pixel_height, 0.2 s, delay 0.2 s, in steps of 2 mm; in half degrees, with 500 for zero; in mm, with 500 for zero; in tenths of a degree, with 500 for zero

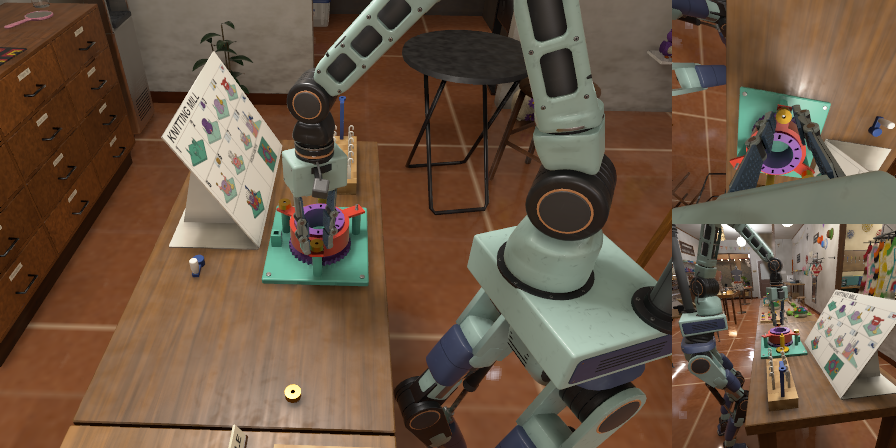R -33 610 709, 0 100 -2, -92 -1 -40, 32. Base. Camera 1573, 0 63 78, 100 0 0

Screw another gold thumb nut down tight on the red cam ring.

R315238481500438501468
